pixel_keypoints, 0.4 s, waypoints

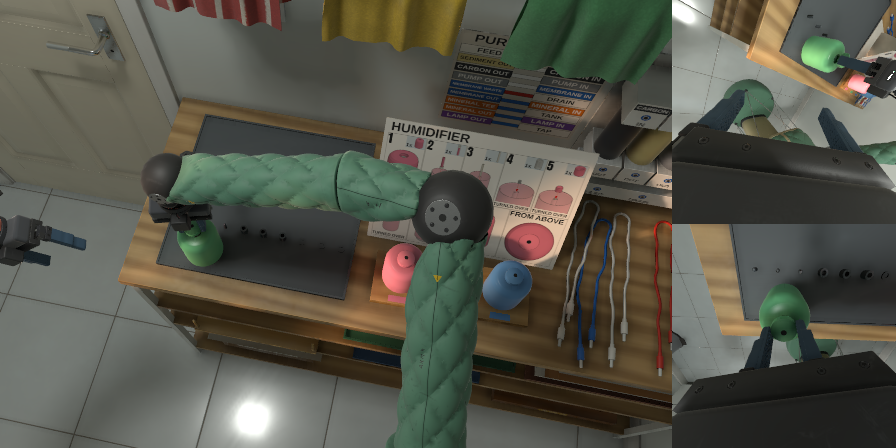R -295 3 1281, 0 40 92, 100 -7 3, 33. L -522 53 1188, 58 28 77, 81 -29 -51, 104. Base. Camera 1330, 0 -39 -92

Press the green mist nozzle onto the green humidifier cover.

R345469513353506512363506511 B500500500
